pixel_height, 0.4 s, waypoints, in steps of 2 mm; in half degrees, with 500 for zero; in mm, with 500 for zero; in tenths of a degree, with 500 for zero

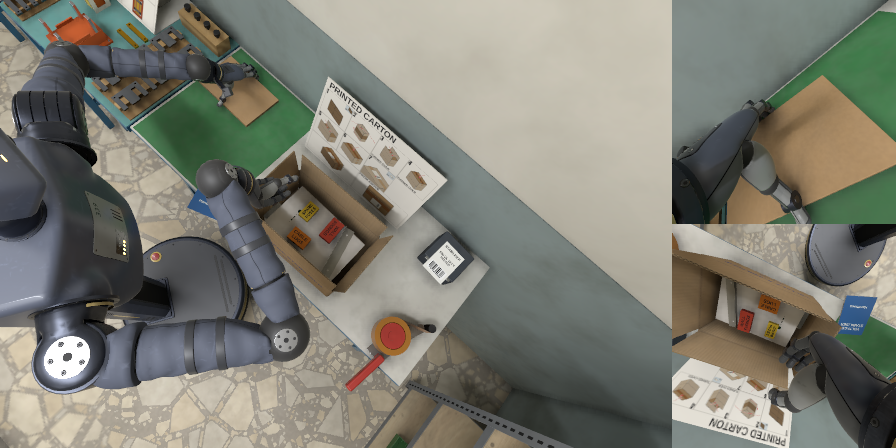R -11 808 326, 78 38 49, -32 93 -20, 42, tips 15 18 124, 21 75 125, 4 75 125, -12 76 122, -28 78 109. L -198 1116 788, 2 100 -1, -69 1 -72, 96, tips 15 35 107, 21 -130 106, 4 -131 108, -12 -130 105, -29 -120 89. Base. Camera 1969, 12 95 28, 99 -13 0

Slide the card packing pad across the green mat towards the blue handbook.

R287185580t500500500m500499500r500500500l500500500 L221110425499499501500t500497502i500504503m501504502r501500500l500500500 B500500500
